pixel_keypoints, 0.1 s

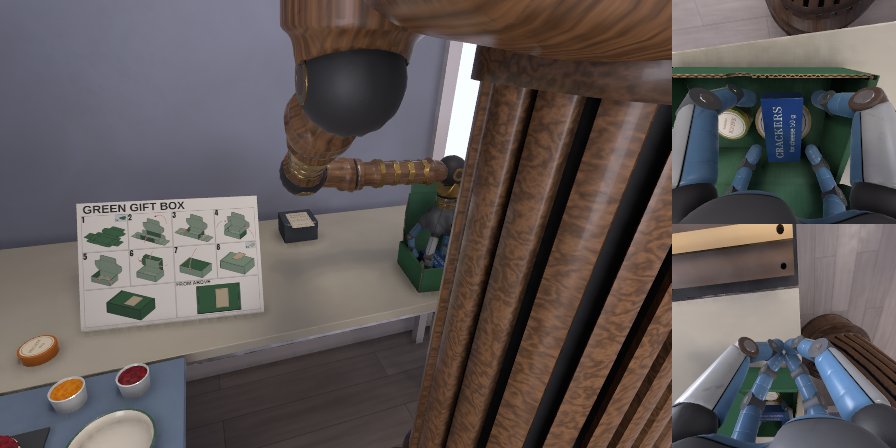R 628 28 1127, -4 90 44, -52 35 -78, 6, tips 0 -13 179, 13 0 179, 0 13 179, -13 0 179. L 302 109 1131, -4 90 44, -53 35 -77, 109, tips 0 65 179, 65 0 178, 0 -64 179, -64 0 179. Base. Camera 632, 4 -90 -44

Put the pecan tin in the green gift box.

R717457500706511497705514503t500501499i499501499m500498499r501500500 L604499499591567496606538502t500500500i500500500m500499500r500500500 B500500500
